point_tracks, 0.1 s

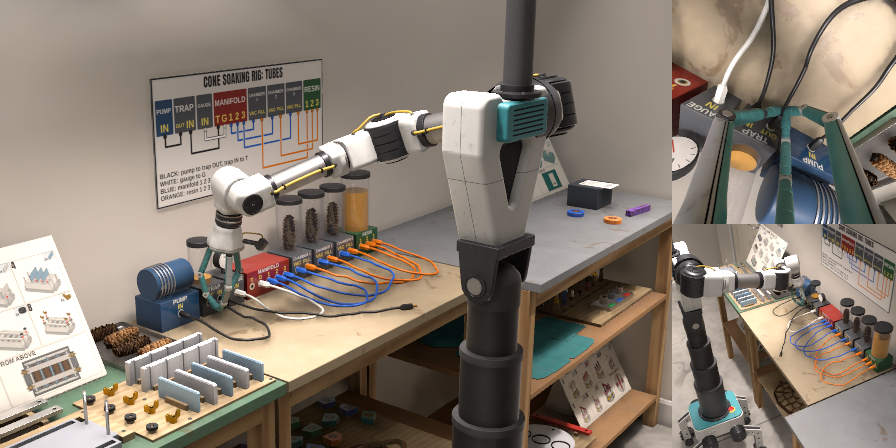R -270 186 2148, -15 92 37, -60 21 -77, 1, tips 0 -11 199, 5 1 200, -1 4 199. Base. Camera 1634, 0 -96 -26
0: (223.1, 256.7, 2.103)
1: (220.7, 302.7, 2.156)
2: (214.4, 305.2, 2.140)
3: (0.000, -0.011, 0.199)
4: (0.005, 0.001, 0.200)
5: (-0.001, 0.004, 0.199)
base: (0.000, 0.000, 0.000)

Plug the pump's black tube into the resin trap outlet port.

0: (220.1, 255.2, 2.107)
1: (225.1, 297.7, 2.180)
2: (203.0, 306.5, 2.124)
3: (0.000, 0.020, 0.185)
4: (-0.035, -0.020, 0.176)
5: (0.034, -0.020, 0.177)
